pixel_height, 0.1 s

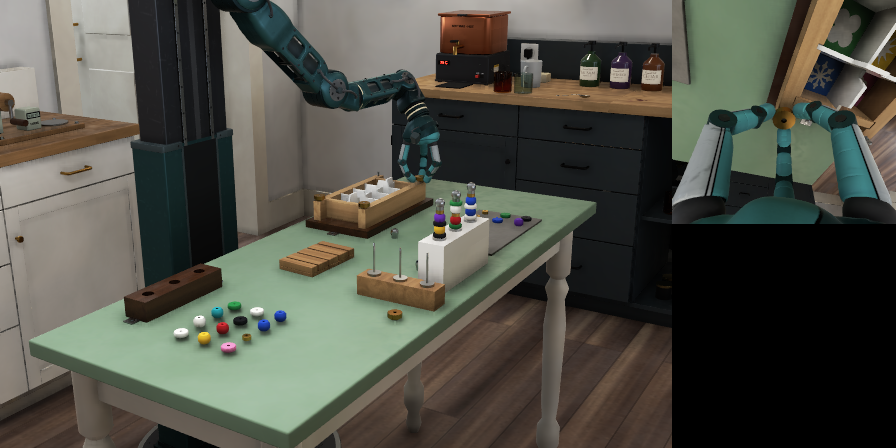R 211 563 2180, -1 100 -1, -71 0 70, 26, tips 0 -21 152, 18 11 153, -18 11 152. Base. Camera 644, -1 30 95, 100 2 0

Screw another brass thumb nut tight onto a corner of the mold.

R420175082500442500501t500499499i499500500m499500500
